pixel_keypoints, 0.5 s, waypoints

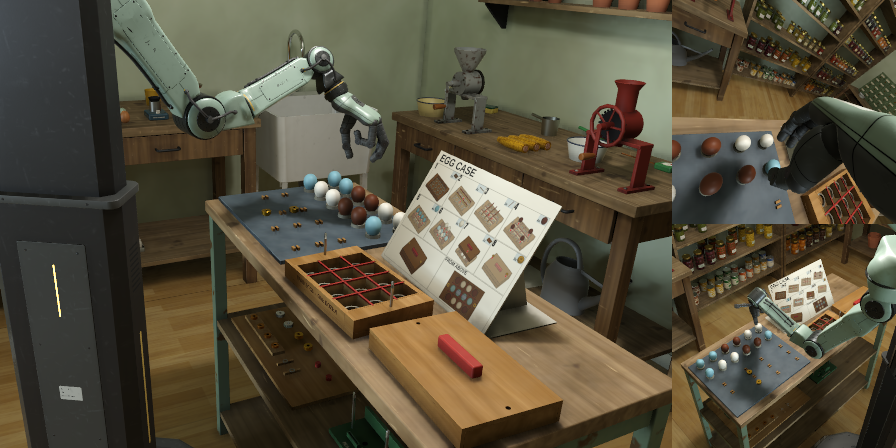R 69 -186 1712, -3 93 37, 97 12 -20, 46, tips 19 24 148, 31 89 150, 8 89 150, -14 48 80. Base. Camera 674, 4 -93 -37

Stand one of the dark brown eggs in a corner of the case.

R524403530512464529532467530t500500500i500499500m500500500r500500500 B500500500
